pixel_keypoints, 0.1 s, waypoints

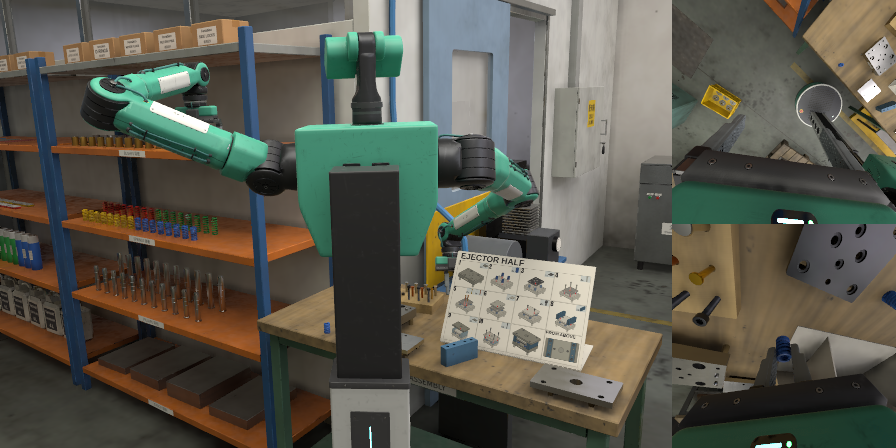R 406 235 2000, -1 98 -18, 99 -1 -11, 21. L -399 -221 1679, 4 98 21, 99 -2 -10, 110. Base. Camera 773, -4 -98 -22

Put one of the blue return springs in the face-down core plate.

R585547499583598499588598500 L360324500385385500342387500 B500500500
